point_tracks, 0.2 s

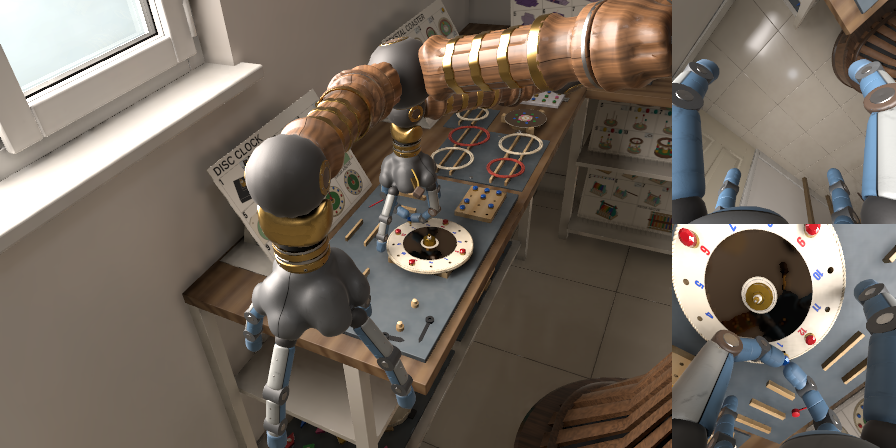R 172 -12 1359, 11 80 59, -77 -30 55, 7, tips 0 -13 163, 115 0 177, 0 13 163, -116 0 177. L -14 179 738, 11 80 59, 48 -56 67, 195, tips 0 110 179, 110 0 179, 0 -110 179, -110 0 179. Camera 867, -11 -80 -59
0: (407.2, 173.8, 1.288)
1: (414.1, 219.4, 1.352)
2: (404.4, 216.0, 1.367)
3: (0.000, -0.013, 0.163)
4: (0.115, 0.000, 0.177)
5: (0.000, 0.013, 0.163)
6: (-0.116, 0.000, 0.177)
10: (310.4, 296.0, 0.668)
11: (362.0, 308.7, 0.811)
12: (277.1, 434.4, 0.666)
13: (0.000, 0.110, 0.179)
14: (0.110, 0.000, 0.179)
15: (0.000, -0.110, 0.179)
16: (-0.110, 0.000, 0.179)

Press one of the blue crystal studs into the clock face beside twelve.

0: (407.3, 176.1, 1.292)
1: (412.9, 221.0, 1.358)
2: (405.6, 218.4, 1.369)
3: (0.000, -0.007, 0.159)
4: (0.116, 0.000, 0.177)
5: (0.000, 0.004, 0.157)
10: (310.6, 296.0, 0.667)
11: (362.1, 308.7, 0.811)
12: (277.1, 434.4, 0.666)
